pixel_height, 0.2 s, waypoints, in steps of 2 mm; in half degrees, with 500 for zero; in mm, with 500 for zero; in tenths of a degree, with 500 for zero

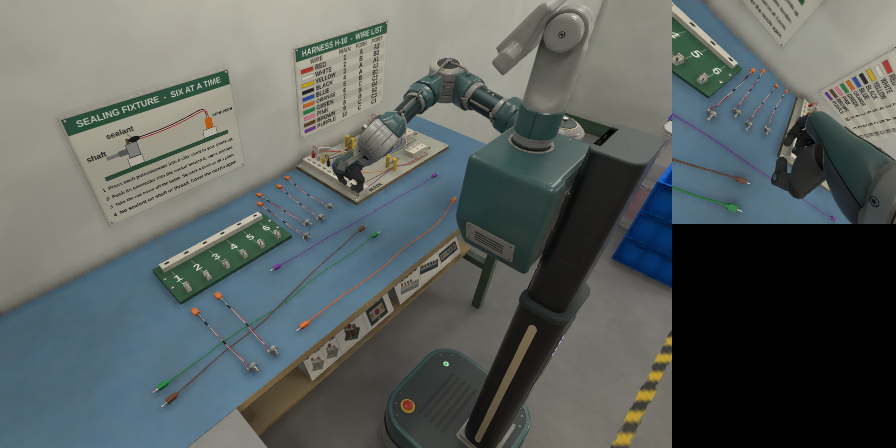R 34 668 935, 11 99 10, -67 0 75, 9, tips 18 30 107, 18 65 108, 7 44 74, -10 41 66, -21 39 59. Base. Camera 1608, -1 65 76, 100 1 0

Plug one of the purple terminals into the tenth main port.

R315208463484502518499t500501501i500500500m500500500r500500500l501500500 B500500500
